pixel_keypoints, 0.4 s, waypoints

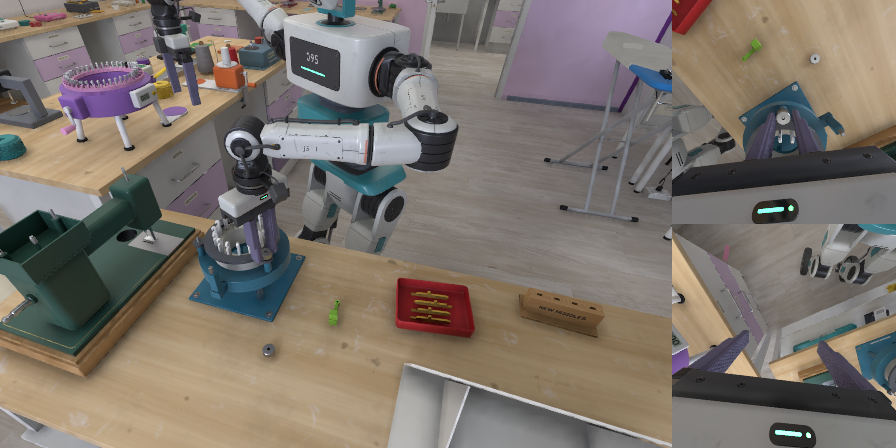R -453 -392 1056, -2 77 64, 66 49 -57, 128. L -152 57 744, -2 77 64, -64 48 -60, 30. Base. Camera 685, 2 -77 -64

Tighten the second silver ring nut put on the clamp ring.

R339241501 L421471501428551495428527506 B500500500
